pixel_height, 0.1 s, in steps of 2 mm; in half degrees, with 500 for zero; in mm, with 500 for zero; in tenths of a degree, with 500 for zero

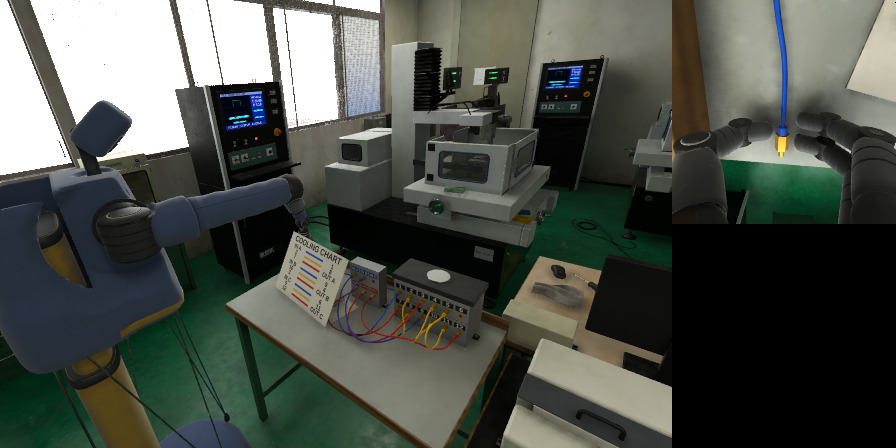R -228 931 1605, 0 100 0, -63 0 -77, 25, tips 0 -24 158, 15 23 160, -15 23 160. Base. Camera 1787, -3 40 92, 100 7 0

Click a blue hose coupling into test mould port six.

R307263428500500500498t500502500i500497500m500498500 B500500500
